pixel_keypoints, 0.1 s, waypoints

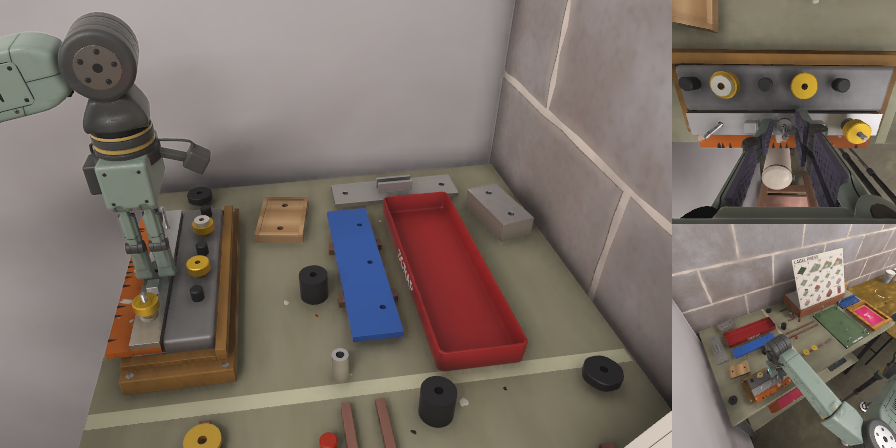R -221 36 669, 2 81 59, 13 58 -80, 29. Base. Camera 484, -3 -81 -59

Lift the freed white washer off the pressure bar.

R297419503323528503319564503 B501500500
